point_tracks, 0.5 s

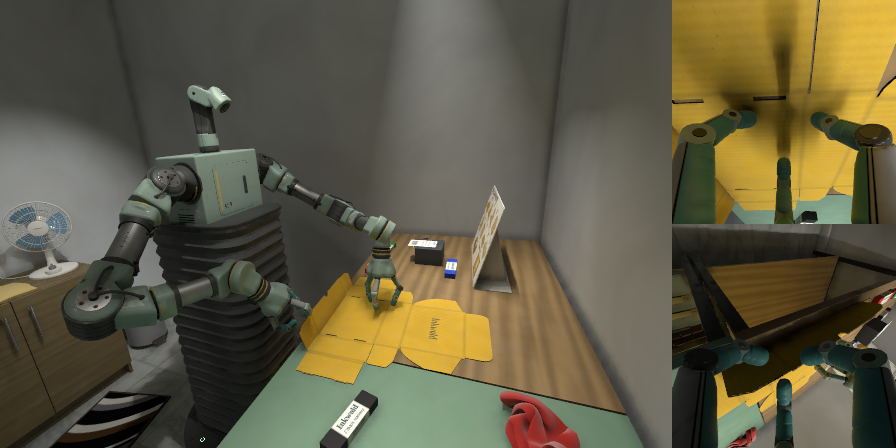R -101 265 902, 61 57 55, 57 -80 20, 38, tips 0 -27 133, 23 14 133, -23 14 132. L 145 256 1018, -1 100 9, 100 0 9, 69, tips 0 42 146, 38 -21 145, -37 -21 145. Base. Camera 561, -7 -96 -28
0: (270.3, 296.1, 0.835)
1: (294.3, 322.9, 0.896)
2: (306.1, 305.8, 0.907)
3: (0.000, -0.027, 0.133)
4: (0.023, 0.014, 0.133)
5: (-0.023, 0.014, 0.132)
10: (380.2, 265.2, 1.007)
11: (392.7, 300.9, 1.022)
12: (365.9, 301.6, 1.014)
13: (0.000, 0.042, 0.146)
14: (0.038, -0.021, 0.145)
15: (-0.037, -0.021, 0.145)
base: (0.000, 0.000, 0.000)

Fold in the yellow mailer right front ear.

0: (274.5, 304.1, 0.817)
1: (298.1, 330.4, 0.880)
2: (309.7, 312.5, 0.893)
4: (0.024, 0.014, 0.133)
10: (379.7, 269.3, 1.019)
11: (395.2, 304.7, 1.034)
12: (361.9, 305.2, 1.024)
13: (0.000, 0.050, 0.147)
14: (0.062, -0.032, 0.146)
